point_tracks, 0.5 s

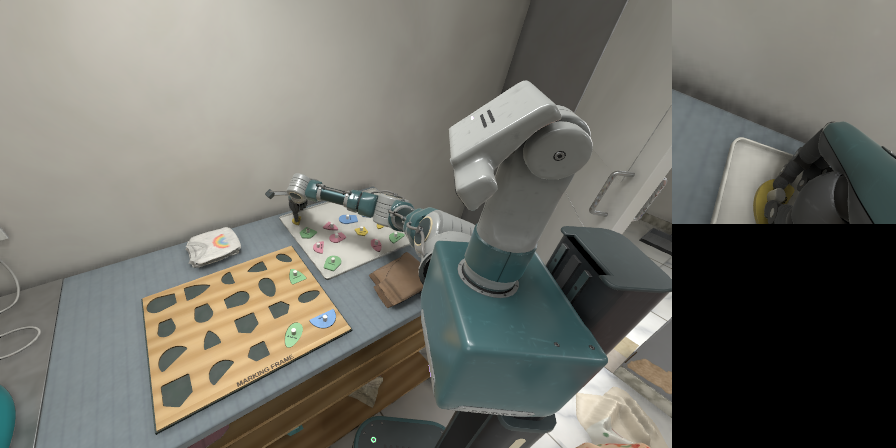R -163 -30 1224, 0 80 60, -22 -59 78, 3, tips 15 31 125, 16 57 126, 6 43 74, -10 40 66, -21 39 60. Base. Camera 735, 2 -80 -60
0: (292.2, 190.0, 1.152)
1: (295.1, 217.2, 1.215)
2: (294.4, 213.9, 1.233)
3: (0.015, 0.031, 0.125)
4: (0.016, 0.057, 0.126)
5: (0.006, 0.043, 0.074)
6: (-0.010, 0.040, 0.066)
7: (-0.021, 0.039, 0.060)
base: (0.000, 0.000, 0.000)

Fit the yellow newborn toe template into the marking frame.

0: (288.7, 184.2, 1.120)
1: (292.0, 212.3, 1.184)
2: (291.2, 209.5, 1.200)
3: (0.015, 0.039, 0.123)
4: (0.016, 0.052, 0.124)
5: (0.006, 0.043, 0.069)
6: (-0.010, 0.040, 0.061)
7: (-0.020, 0.040, 0.054)
